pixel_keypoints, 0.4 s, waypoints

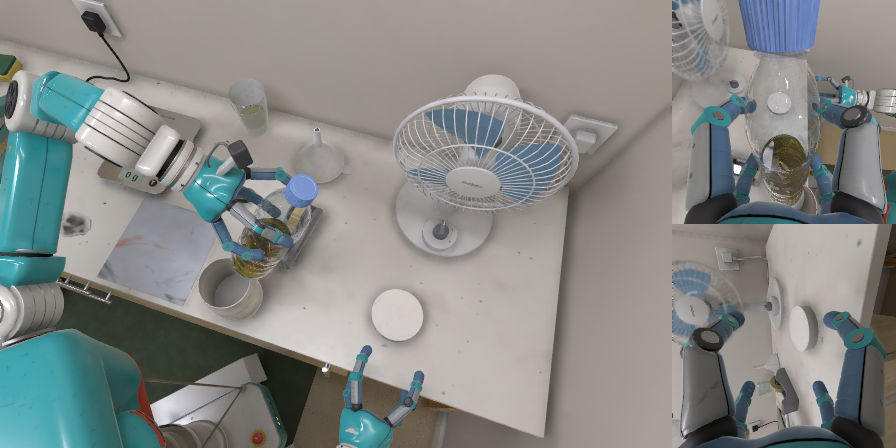R 83 250 653, 42 -65 63, -72 19 67, 108, tips 0 -61 123, 61 0 123, 0 61 123, -61 0 123. L -78 1 536, 74 49 46, 28 40 -87, 81, tips 0 48 123, 47 0 123, 0 -47 123, -50 0 123. Camera 1660, -1 -41 -91

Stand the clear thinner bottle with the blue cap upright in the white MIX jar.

R521834500581728503521720498t500500500i500500500m500500500r500500500 L341412569395530509416496494t500481498i465498491m502537490r536498492
